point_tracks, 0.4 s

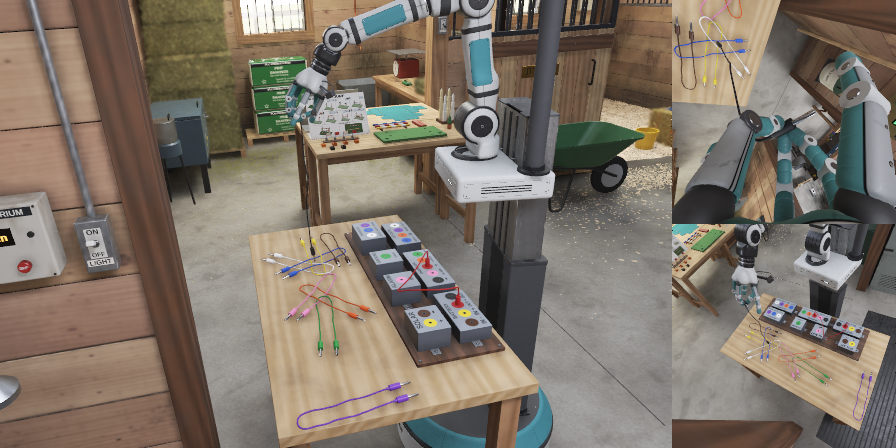R -124 -330 1531, -48 81 34, -84 -54 9, 9, tips 0 -13 146, 89 -29 145, 7 10 146, -6 10 146, -89 -29 145. Base. Camera 891, -5 -91 -42
0: (312.8, 79.1, 1.490)
1: (298.4, 117.2, 1.530)
2: (290.5, 112.3, 1.533)
3: (0.000, -0.013, 0.146)
4: (0.089, -0.029, 0.145)
5: (0.007, 0.010, 0.146)
6: (-0.006, 0.010, 0.146)
7: (-0.089, -0.029, 0.145)
base: (0.000, 0.000, 0.000)

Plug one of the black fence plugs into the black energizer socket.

0: (314.8, 67.5, 1.477)
1: (298.9, 106.1, 1.513)
2: (288.5, 98.6, 1.517)
3: (0.000, 0.019, 0.120)
4: (0.090, -0.029, 0.145)
5: (-0.005, -0.017, 0.124)
6: (0.006, -0.017, 0.125)
7: (-0.090, -0.029, 0.145)
